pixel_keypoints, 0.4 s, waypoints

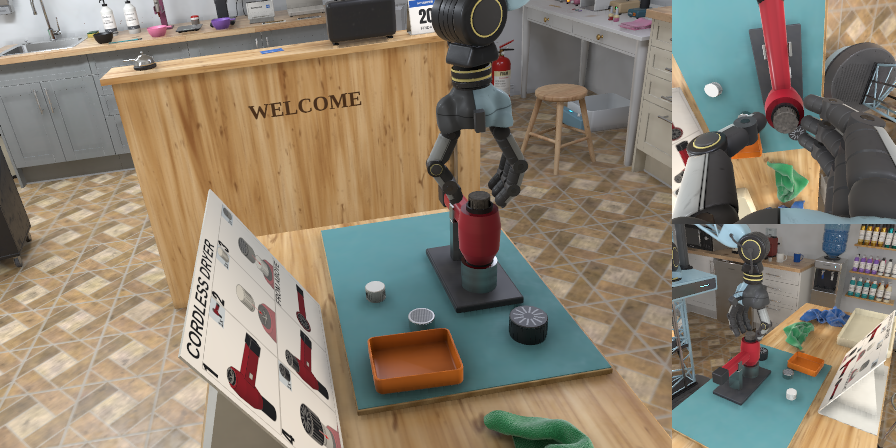R 234 -59 976, 15 88 46, 99 -12 -10, 47, tips 0 -36 176, 30 34 178, 0 34 178, -30 33 178. Camera 634, -10 -88 -46

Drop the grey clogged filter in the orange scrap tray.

R636348502624452501654447503t500510500i500490500m500494500r500490500
